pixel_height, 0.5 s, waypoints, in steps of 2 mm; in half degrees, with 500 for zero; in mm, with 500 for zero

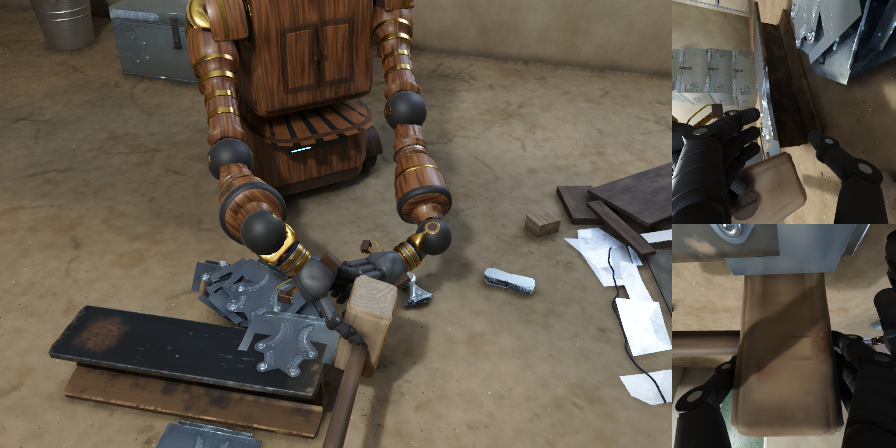R 26 798 855, 71 68 -19, 21 6 98, 90, tips 0 -53 145, 23 55 146, 0 55 146, -23 55 147. L -3 869 975, -81 32 -49, 27 95 17, 55, tips 0 37 145, 23 -36 147, 0 -35 146, -23 -36 147. Camera 1004, -1 57 82, 100 2 0

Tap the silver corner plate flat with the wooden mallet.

R356314105500501499485t500532497i500479500m500480501r500482501 L343301068500500500501t500500500i500500500m500500500r500500500
